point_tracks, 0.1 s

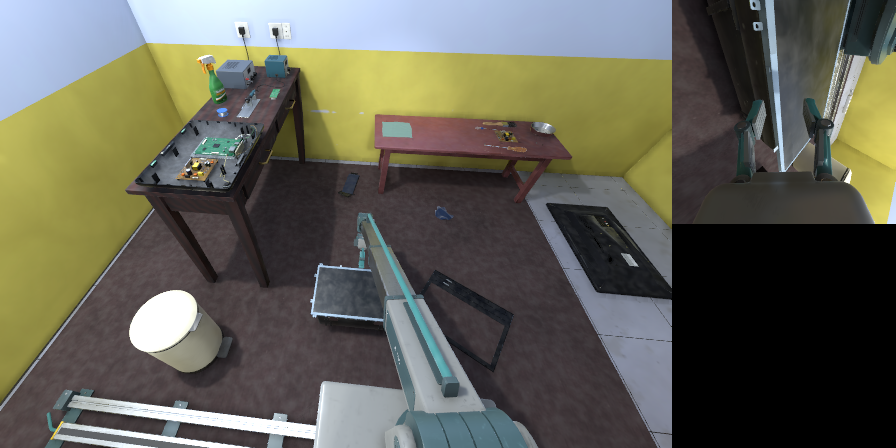R 130 206 1363, -7 99 7, -7 7 -100, 49. Base. Head 6 49. Camera 1415, 0 -66 -75
0: (362.3, 240.0, 1.354)
1: (360.3, 261.8, 1.397)
2: (360.6, 264.7, 1.328)
base: (0.000, 0.000, 0.000)
head: (0.099, 0.852)

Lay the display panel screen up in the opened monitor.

0: (361.7, 246.1, 1.360)
1: (359.8, 267.6, 1.403)
2: (360.1, 270.8, 1.334)
